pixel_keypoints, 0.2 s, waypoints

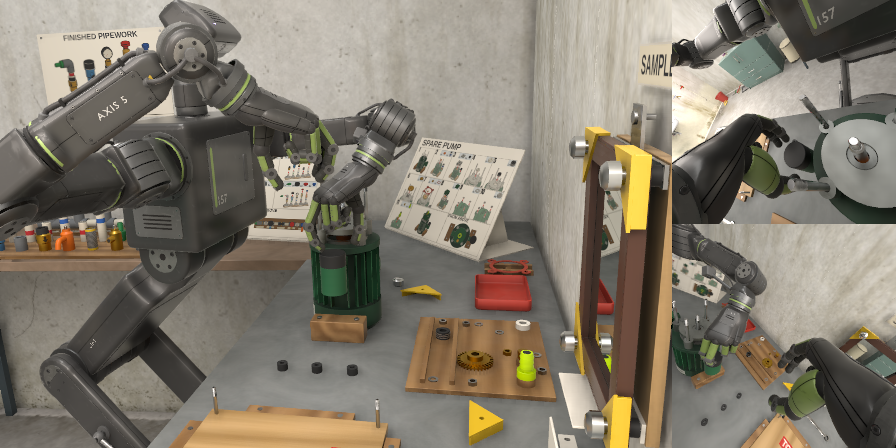R -53 -67 836, 15 87 47, 95 -25 17, 43, tips 15 18 124, 24 75 125, 6 76 126, -10 40 66, -22 40 60. L 2 28 1051, 4 97 23, 94 -12 33, 51, tips 15 -14 124, 24 -79 125, 6 -79 126, -10 -40 65, -22 -39 59. Base. Camera 487, -5 -97 -25

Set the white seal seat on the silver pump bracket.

R445301500441435500481420499t500500500i500500500r500500500l500500500 L523406482541506485510514480t500496500i500505500m500506500r500500500l500500500 B500500500
